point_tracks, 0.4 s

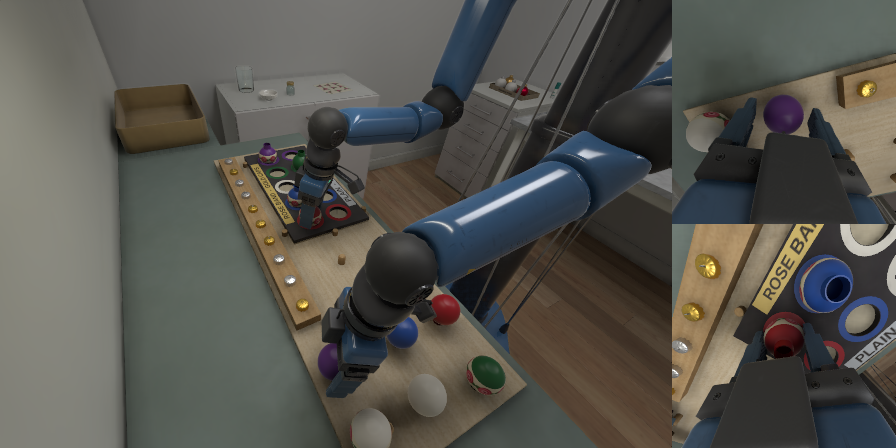R -60 -23 724, -20 70 68, 29 -62 73, 53. L 0 207 462, -31 72 62, -6 -67 74, 75. Base. Camera 511, 7 -75 -66
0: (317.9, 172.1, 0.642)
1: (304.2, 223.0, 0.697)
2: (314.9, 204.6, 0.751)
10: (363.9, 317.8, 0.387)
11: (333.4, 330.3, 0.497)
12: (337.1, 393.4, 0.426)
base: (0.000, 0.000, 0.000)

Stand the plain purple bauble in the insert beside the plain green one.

0: (317.8, 172.6, 0.643)
1: (302.4, 226.6, 0.690)
2: (316.6, 202.2, 0.760)
10: (363.8, 317.6, 0.387)
11: (333.9, 338.9, 0.486)
12: (336.4, 381.9, 0.438)
